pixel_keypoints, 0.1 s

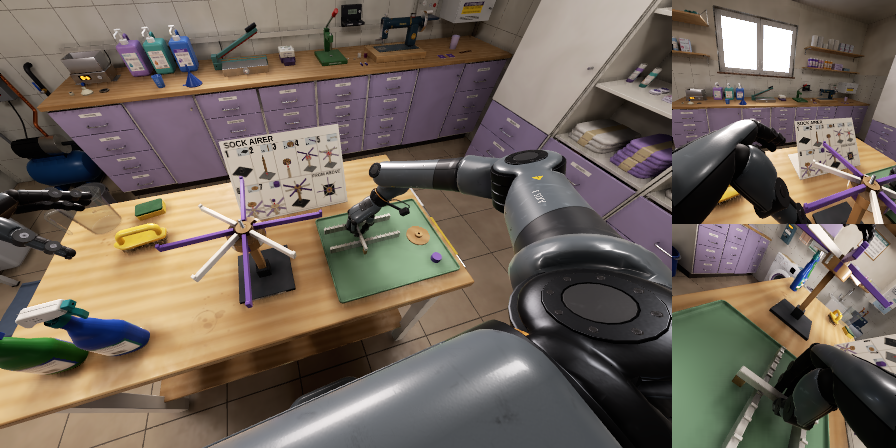R 82 26 831, -1 62 78, -96 21 -18, 5, tips 17 36 123, 24 57 125, 6 58 124, -13 40 60. L -480 -1 432, 63 21 75, 27 84 -47, 96, tips 17 13 122, 29 -106 123, 6 -107 125, -18 -107 121. Base. Head -20 52. Camera 717, 0 -62 -78

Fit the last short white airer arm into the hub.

R526475497525509497521510499t501513495i499491497m500495498r500501498 L129472500 B500500500
